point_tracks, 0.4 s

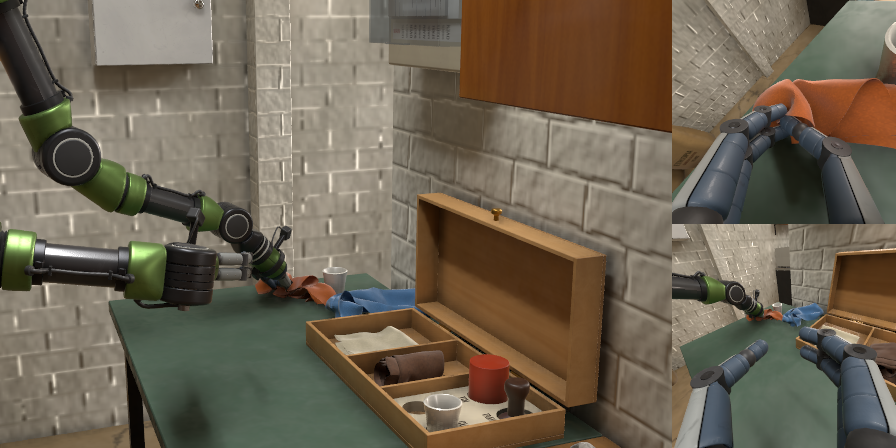R -172 61 1402, 40 0 92, 91 9 -40, 34, tips 0 -26 145, 12 25 147, -12 25 146. L -131 121 1917, 10 39 91, 80 52 -31, 0, tips 0 4 145, 12 -6 149, -12 1 145. Base. Camera 586, 0 -97 -23
0: (184.6, 264.4, 1.292)
1: (212.0, 259.4, 1.413)
2: (241.4, 263.1, 1.392)
3: (0.000, -0.026, 0.145)
4: (0.012, 0.025, 0.147)
5: (-0.012, 0.025, 0.146)
10: (265.3, 259.2, 1.808)
11: (278.3, 281.3, 1.914)
12: (271.1, 276.4, 1.920)
13: (0.000, 0.004, 0.145)
14: (0.012, -0.006, 0.149)
15: (-0.012, 0.001, 0.145)
base: (0.000, 0.000, 0.000)

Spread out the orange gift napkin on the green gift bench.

0: (184.7, 264.5, 1.293)
1: (212.1, 259.4, 1.413)
2: (241.5, 263.1, 1.392)
10: (265.1, 257.9, 1.806)
11: (278.1, 280.1, 1.913)
12: (270.9, 275.1, 1.919)
13: (0.000, -0.020, 0.130)
14: (0.012, 0.018, 0.136)
15: (-0.012, 0.017, 0.136)
